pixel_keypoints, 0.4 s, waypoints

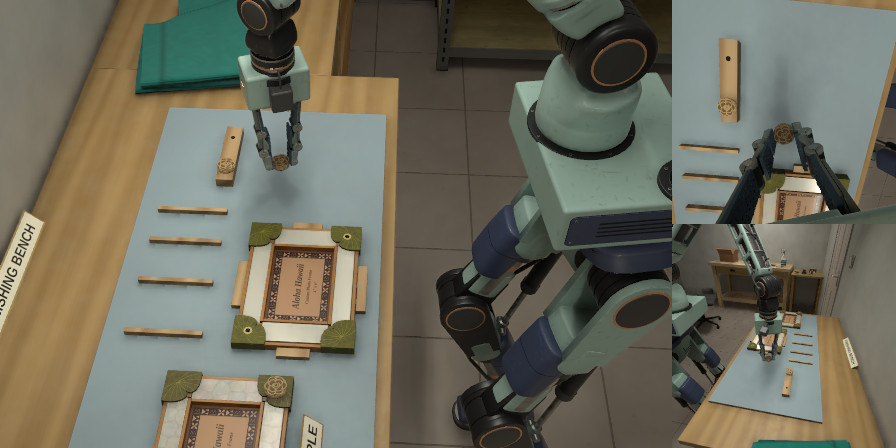R -90 -113 1389, 1 67 74, 96 -21 19, 27. Base. Camera 1037, -1 -67 -74

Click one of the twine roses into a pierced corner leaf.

R490367451479454457504453451 B500500500
